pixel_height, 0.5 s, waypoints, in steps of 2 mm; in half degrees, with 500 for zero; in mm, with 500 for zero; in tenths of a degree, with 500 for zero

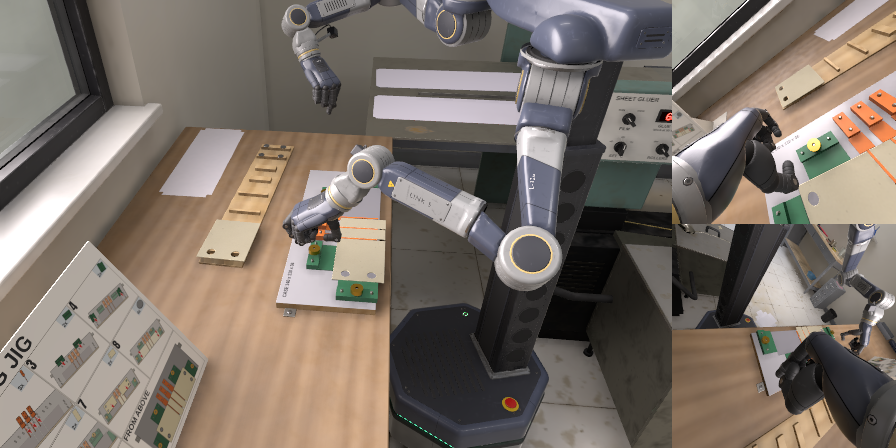R -17 581 1293, 0 100 0, 64 0 -77, 0, tips 21 44 81, 18 48 125, 6 44 75, -9 40 67, -23 39 60. L -41 666 833, 2 100 9, 99 -1 -11, 25, tips 16 -19 107, 17 -75 108, 6 -43 74, -10 -40 66, -21 -39 60. Base. Camera 1578, 0 60 80, 100 -1 0

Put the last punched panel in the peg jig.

R327109499t501500500i500500500m500500500r500500500l500500500 L223233448490503502499t500500500i500500500m500500500r500500500l500500500 B500500500
